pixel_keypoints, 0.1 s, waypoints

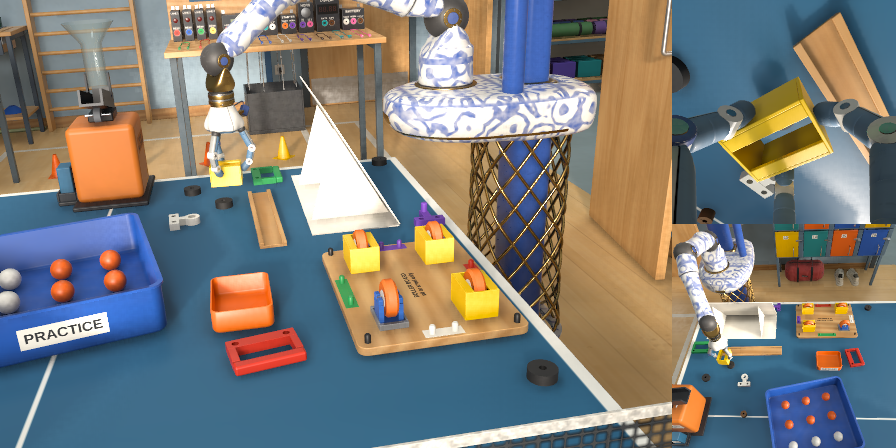R -255 -138 1645, 5 92 38, 57 29 -77, 55, tips 0 -34 146, 29 18 146, -34 20 146. Base. Camera 566, -5 -93 -37

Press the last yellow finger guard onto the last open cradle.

R388339501388409497399417504t500522493i478486491m526481490 B458560499
